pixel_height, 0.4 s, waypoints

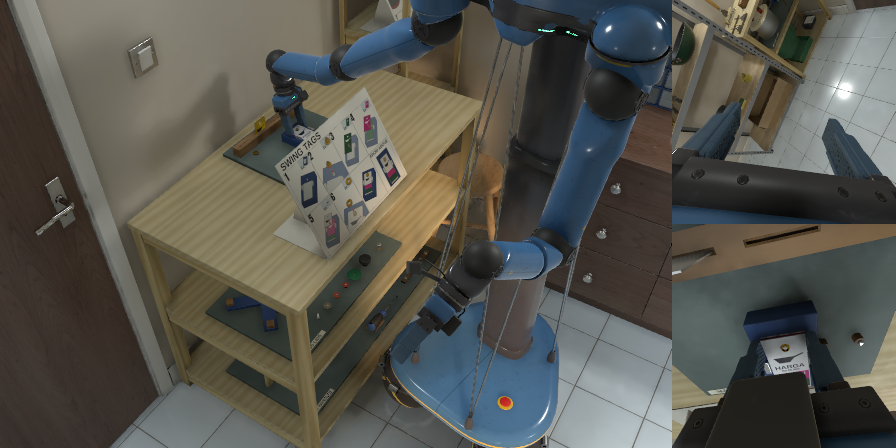R -182 1321 1829, 16 98 -12, 59 0 80, 50. L 81 1073 773, -67 57 -47, 16 74 66, 94. Base. Camera 1380, -3 69 72, 100 4 0

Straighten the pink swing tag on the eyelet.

R294126057500500500510 L402350307 B500500500
